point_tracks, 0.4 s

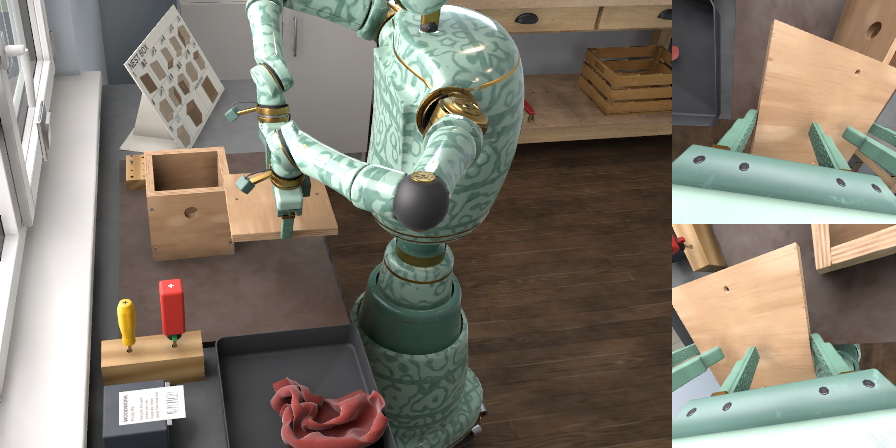R -132 -103 1732, -1 94 33, -22 -32 92, 73. L -105 -14 1616, -11 60 80, -18 -80 57, 73. Base. Camera 1215, 6 -80 -59
0: (272.1, 119.3, 1.693)
1: (276.4, 180.9, 1.690)
2: (270.0, 169.1, 1.775)
10: (286.0, 177.0, 1.520)
11: (279.2, 197.4, 1.642)
12: (285.7, 234.6, 1.589)
base: (0.000, 0.000, 0.000)

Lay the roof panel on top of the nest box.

0: (251.0, 109.7, 1.717)
1: (255.7, 169.9, 1.711)
2: (250.4, 160.6, 1.795)
10: (263.2, 164.3, 1.551)
11: (257.5, 183.8, 1.673)
12: (263.2, 219.4, 1.624)
